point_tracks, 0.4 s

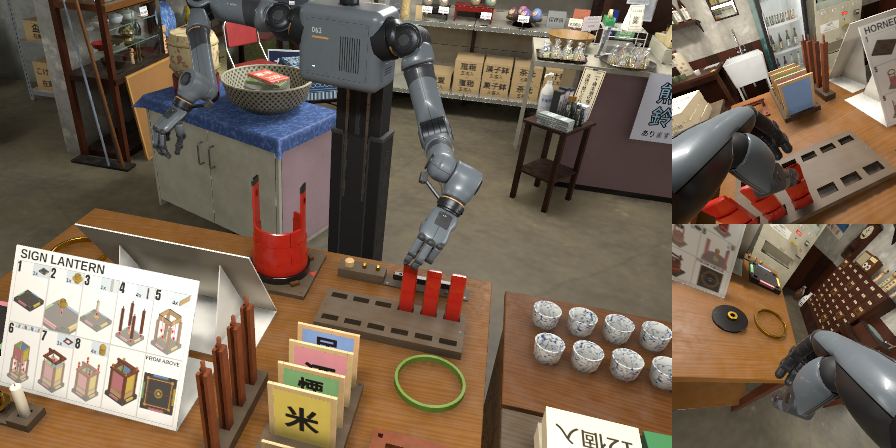R -510 -225 1756, -4 86 51, -74 32 -59, 17, tips 17 30 123, 25 64 125, 6 63 125, -13 40 67. L 183 81 1348, -41 76 51, 27 -43 86, 22, tips 16 -28 123, 25 -66 124, 6 -66 124, -13 -40 67. Base. Camera 938, 4 -86 -51
0: (166.8, 114.0, 1.694)
1: (176.4, 149.4, 1.767)
2: (165.7, 152.3, 1.745)
3: (0.017, 0.030, 0.123)
4: (0.025, 0.064, 0.125)
5: (0.006, 0.063, 0.125)
6: (-0.013, 0.040, 0.067)
10: (436.7, 218.4, 1.287)
11: (412.8, 252.6, 1.366)
12: (410.1, 261.0, 1.330)
13: (0.016, -0.028, 0.123)
14: (0.025, -0.066, 0.124)
15: (0.006, -0.066, 0.124)
16: (-0.013, -0.040, 0.067)
base: (0.000, 0.000, 0.000)

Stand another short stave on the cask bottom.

10: (436.1, 225.5, 1.297)
11: (412.5, 259.0, 1.376)
12: (409.8, 267.6, 1.340)
13: (0.017, -0.028, 0.123)
15: (0.006, -0.067, 0.124)
